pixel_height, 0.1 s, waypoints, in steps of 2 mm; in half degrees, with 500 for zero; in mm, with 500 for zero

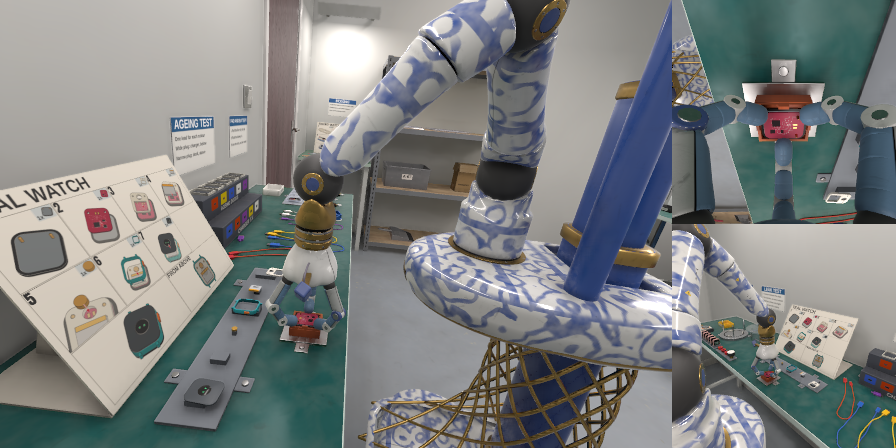R -20 347 464, -1 100 1, -84 -2 55, 34, tips 0 -25 132, 21 12 133, -22 12 133. Camera 1170, 3 33 94, 100 -9 0

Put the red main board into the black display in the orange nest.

R305320412500500500502t500499500i501501500m499501500
